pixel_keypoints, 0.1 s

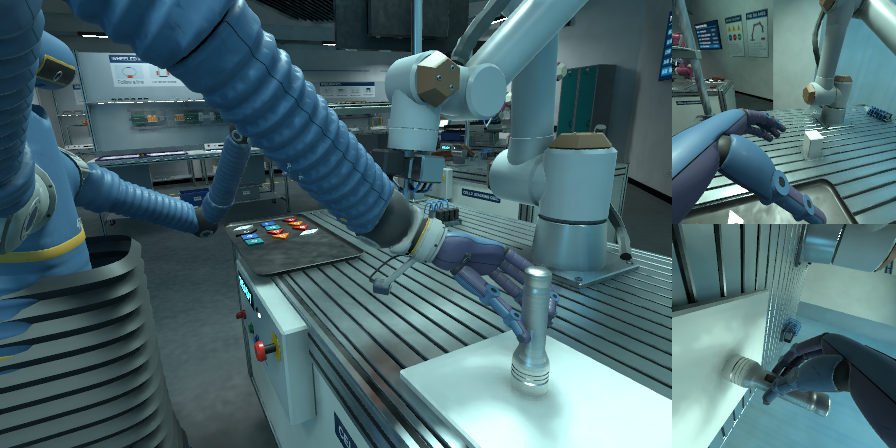R 244 131 486, 47 70 -54, 85 -18 50, 24, tips 15 24 145, 23 62 142, 6 64 142, -11 61 138. L -85 -163 1096, 50 77 -40, -84 33 -43, 116, tips 15 27 139, 23 -111 142, 6 -111 142, -11 -111 137. Camera 367, -5 -96 -26

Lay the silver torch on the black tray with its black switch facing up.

R627540497681649506695639491t503542494i497478492m500487495r500493497 L451372500448424500490405500
